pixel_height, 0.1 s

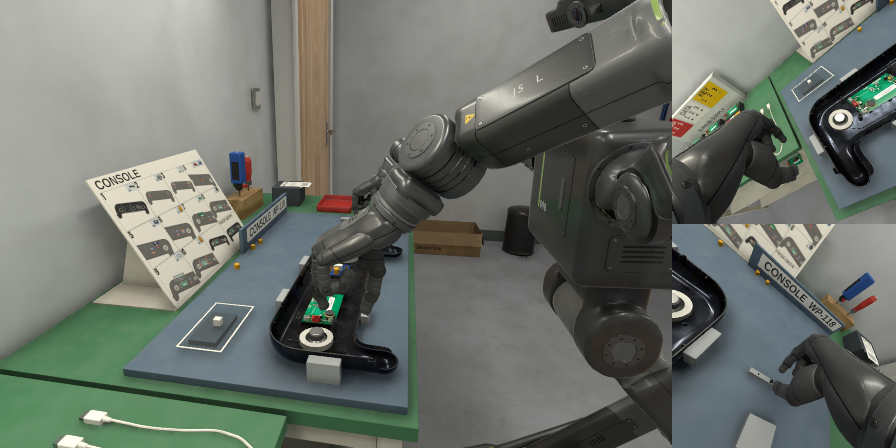R 87 361 1129, -3 100 0, -98 -3 17, 6, tips 15 32 124, 16 62 126, 6 44 74, -10 40 66, -21 39 59. L 13 261 454, 0 100 0, 98 0 -18, 25, tips 15 -19 125, 15 -74 126, 7 -44 74, -10 -40 66, -21 -39 60. Base. Camera 428, 0 32 95, 100 -1 0

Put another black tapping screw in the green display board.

R363219060t501501500i500500500m500500500r500500500l500500500 L343301167500500500501t500500500i500499500m500500500r500500499l500500500 B500500500
